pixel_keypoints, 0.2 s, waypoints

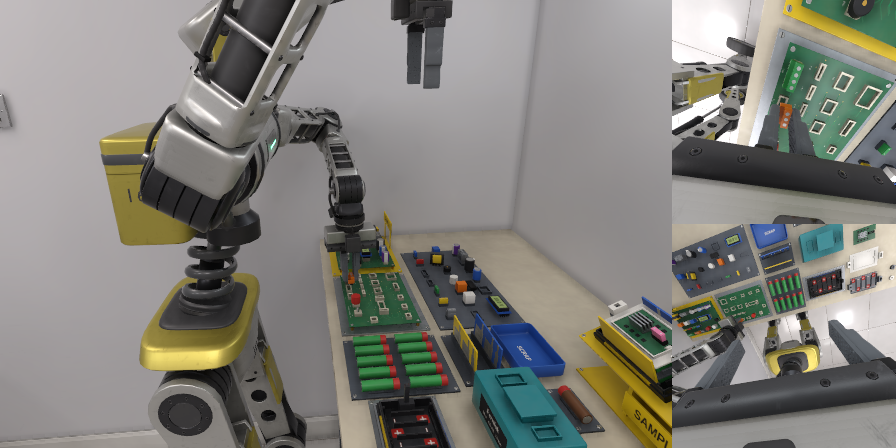R 124 -212 626, 3 93 35, 3 35 -93, 110. L 34 120 1018, 3 94 35, 98 -9 15, 13. Base. Camera 523, -3 -94 -35

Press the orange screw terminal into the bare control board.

R588144500 L510504499515575497506575501 B500500500
